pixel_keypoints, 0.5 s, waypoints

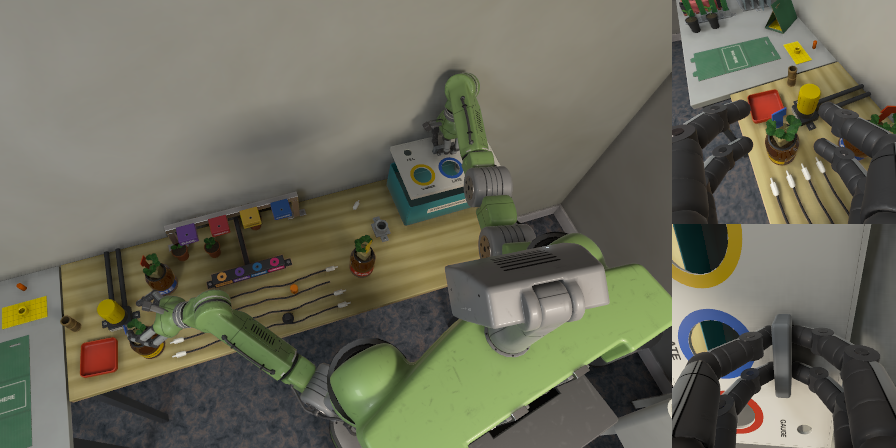R 338 -240 1528, -1 50 86, -30 -83 48, 7, tips 18 -12 146, 18 12 145, -18 11 146, -18 -12 146. L -473 235 1185, -83 18 54, 11 -88 47, 57, tips 18 37 147, 18 -37 147, -18 -37 147, -18 37 147. Base. Camera 1446, 2 -47 -88

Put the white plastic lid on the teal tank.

R610360527603400527601394523t500526484i500465478m500465478r500538475 L339636500311621499302663502t500500500i500500500m500500500r500500500 B500500500
